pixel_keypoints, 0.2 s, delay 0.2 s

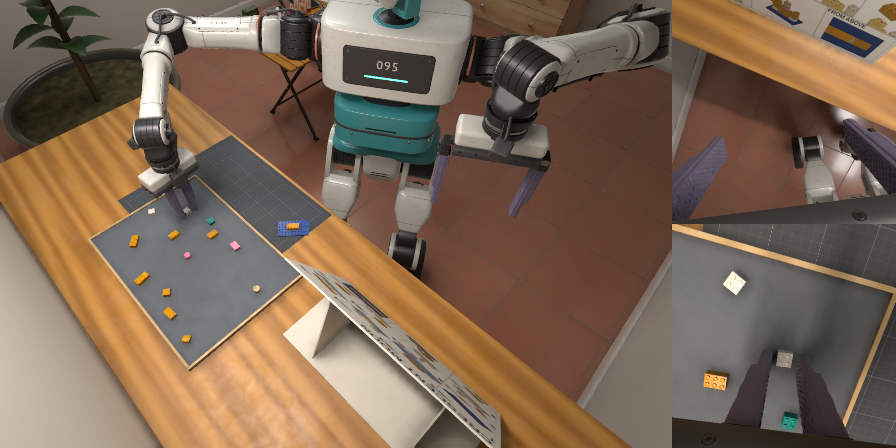R -391 -38 1086, 0 60 80, 62 -63 47, 27. L 247 -41 741, 0 60 80, -97 -19 15, 128. Base. Camera 1665, 0 -60 -80

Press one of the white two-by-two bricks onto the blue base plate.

R337430501348481507354474495 B500500500
